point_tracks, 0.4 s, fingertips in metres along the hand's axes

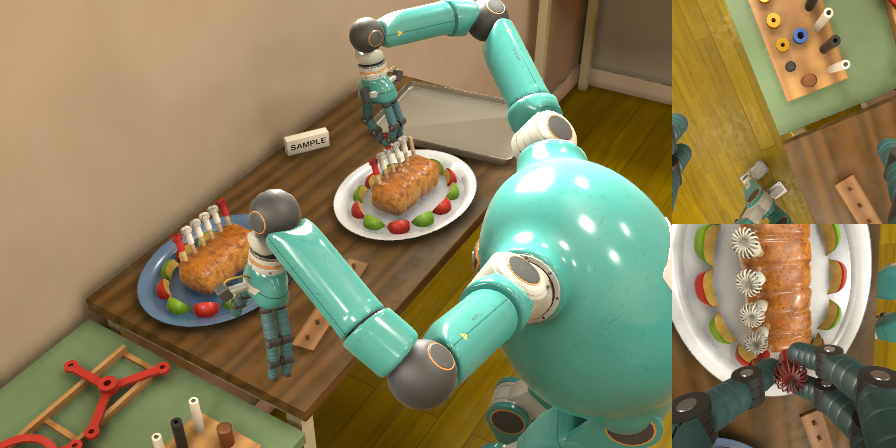R 107 -189 1906, 19 84 50, 75 20 -63, 3, tips 0 -10 145, 12 11 146, -12 9 146. L -121 177 1356, -15 81 56, -52 -55 66, 126, tips 0 75 145, 12 -74 147, -12 -74 147. Base. Camera 2048, -6 -79 -61
0: (375.0, 85.8, 1.846)
1: (380.0, 135.8, 1.913)
2: (388.4, 137.3, 1.898)
3 thumb: (0.000, -0.010, 0.145)
4 index: (0.012, 0.011, 0.146)
5 middle: (-0.012, 0.009, 0.146)
10: (265.0, 277.0, 1.289)
11: (236.1, 308.1, 1.404)
12: (279.1, 368.2, 1.308)
13 thumb: (0.000, 0.075, 0.145)
14 index: (0.012, -0.074, 0.147)
15 middle: (-0.012, -0.074, 0.147)
base: (0.000, 0.000, 0.000)

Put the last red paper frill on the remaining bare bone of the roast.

0: (390.9, 62.6, 1.918)
1: (397.1, 111.7, 1.984)
2: (404.2, 112.6, 1.971)
3 thumb: (0.000, -0.007, 0.144)
4 index: (0.012, 0.007, 0.145)
5 middle: (-0.012, 0.007, 0.145)
10: (265.0, 277.0, 1.289)
11: (236.0, 308.2, 1.404)
12: (279.0, 368.1, 1.309)
